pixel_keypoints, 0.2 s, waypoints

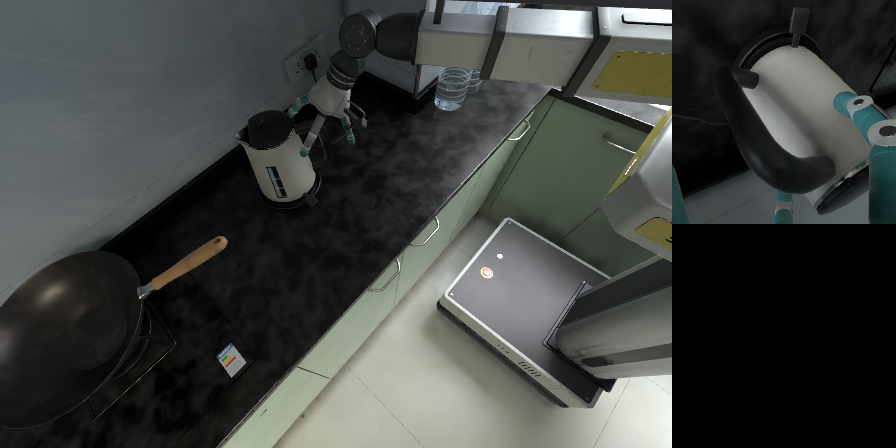R -58 -209 726, -43 56 71, -86 -2 -51, 142, tips 0 -108 132, 49 28 152, -68 39 148. Camera 1483, -12 -49 -86

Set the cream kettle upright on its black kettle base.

R495286460503364466439344460t500500500i516510497m497501499
